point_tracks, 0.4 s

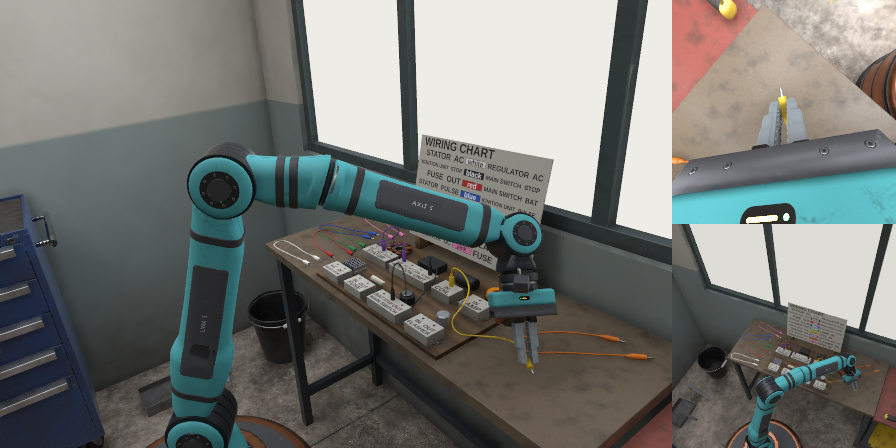R 353 244 876, 7 98 -16, -99 8 7, 9. Base. Camera 658, -10 -92 -39
0: (518.6, 290.0, 0.896)
1: (535.1, 355.3, 0.875)
2: (518.9, 356.3, 0.877)
base: (0.000, 0.000, 0.000)

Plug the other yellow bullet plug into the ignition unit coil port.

0: (511.3, 265.7, 0.924)
1: (512.2, 328.1, 0.922)
2: (501.3, 326.5, 0.930)
